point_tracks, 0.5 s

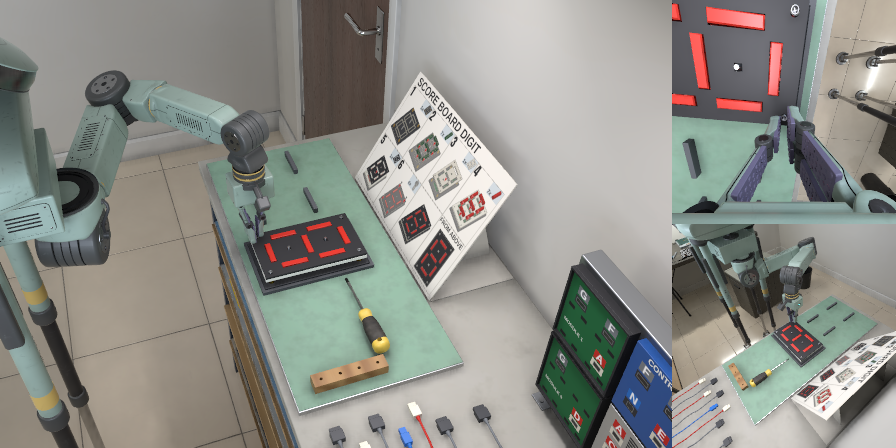R -170 12 1547, 0 74 67, -91 28 -31, 8. Base. Camera 1115, 0 -74 -67
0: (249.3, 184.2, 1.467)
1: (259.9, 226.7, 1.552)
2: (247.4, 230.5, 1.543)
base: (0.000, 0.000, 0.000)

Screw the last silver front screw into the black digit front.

0: (252.7, 185.1, 1.465)
1: (260.2, 231.8, 1.540)
2: (253.9, 227.2, 1.551)
